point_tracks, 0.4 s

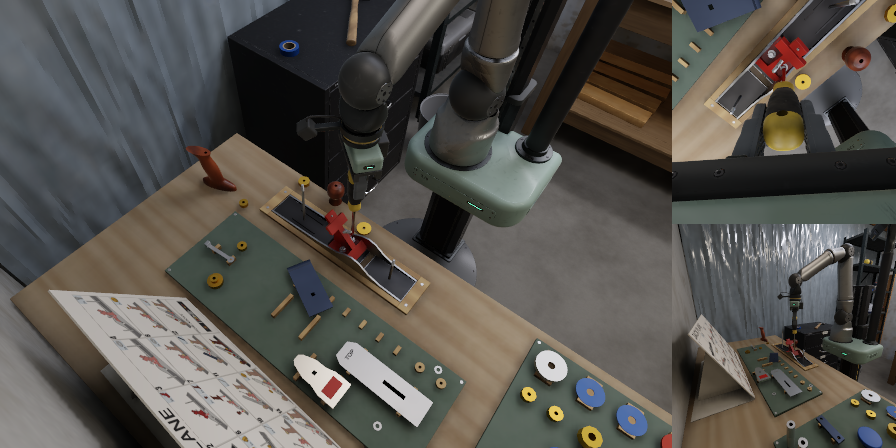R 37 -72 800, -2 57 82, -22 -80 56, 31. Base. Camera 1639, 3 -57 -82
0: (359.7, 134.9, 0.702)
1: (358.9, 194.3, 0.786)
2: (352.1, 173.3, 0.814)
base: (0.000, 0.000, 0.000)

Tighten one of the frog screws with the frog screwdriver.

0: (361.1, 135.1, 0.702)
1: (349.7, 190.9, 0.790)
2: (362.3, 176.8, 0.810)
